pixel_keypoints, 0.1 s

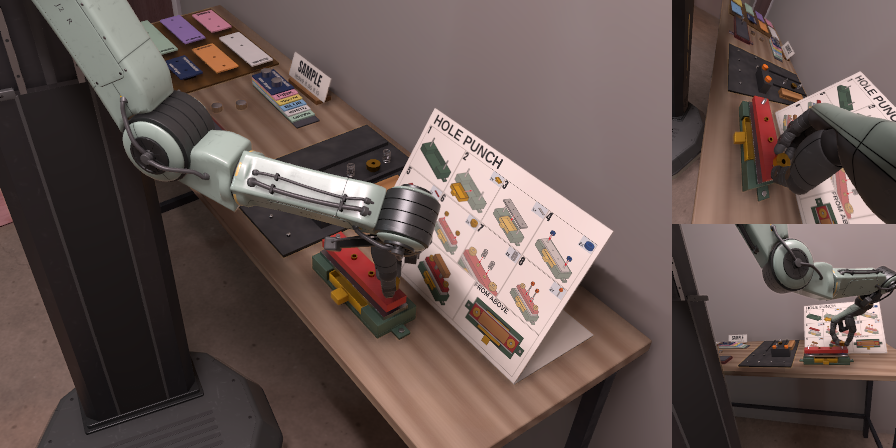R 84 86 1179, 2 76 65, 6 -65 75, 19, tips 19 36 148, 31 71 149, 8 76 149, -14 52 67. Base. Camera 921, 0 -76 -65

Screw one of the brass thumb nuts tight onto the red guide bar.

R552496501551589506551573497t501516495i498492497m499492497r500500500 B500500500
